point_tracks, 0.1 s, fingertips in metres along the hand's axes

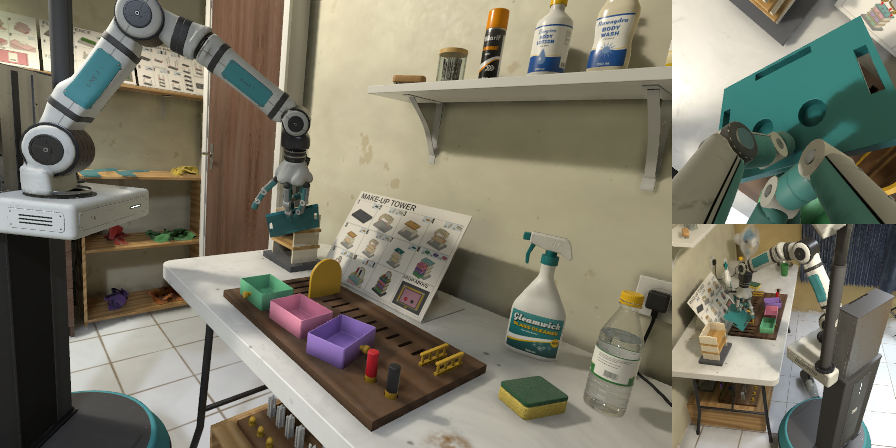R -126 -39 1108, -11 89 44, 34 45 -82, 10, tips 0 -2 142, -20 7 93, 8 17 151, -8 17 152, -98 -32 140. Base. Camera 1153, 10 -97 -20
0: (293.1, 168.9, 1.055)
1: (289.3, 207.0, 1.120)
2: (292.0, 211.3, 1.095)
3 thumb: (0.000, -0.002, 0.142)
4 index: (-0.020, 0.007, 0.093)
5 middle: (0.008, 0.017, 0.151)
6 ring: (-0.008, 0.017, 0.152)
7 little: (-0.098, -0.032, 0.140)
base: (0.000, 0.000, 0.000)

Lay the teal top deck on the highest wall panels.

0: (282.9, 159.2, 1.044)
1: (286.2, 192.4, 1.133)
2: (286.8, 196.6, 1.118)
3 thumb: (0.000, 0.017, 0.128)
5 middle: (0.004, 0.002, 0.145)
6 ring: (-0.005, 0.002, 0.146)
7 little: (-0.097, -0.032, 0.140)
